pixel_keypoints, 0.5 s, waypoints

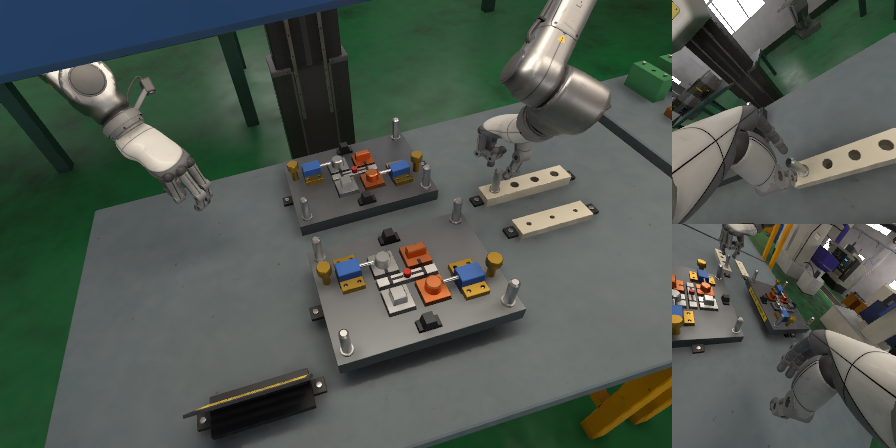R -268 -53 748, 12 66 74, 81 37 -46, 40, tips 14 23 134, 26 79 135, 7 79 135, -11 43 71. L 324 -114 802, 11 66 74, 46 63 -63, 16, tips 15 -28 134, 16 -73 135, 7 -47 80, -11 -44 71. Base. Camera 643, -11 -66 -74

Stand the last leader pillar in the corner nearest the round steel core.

R327378501344447502367465498t500499500i500501500m501500500r500500500 L673346517665427519655417511t501493501i501509500m500500500r500500499 B500500500
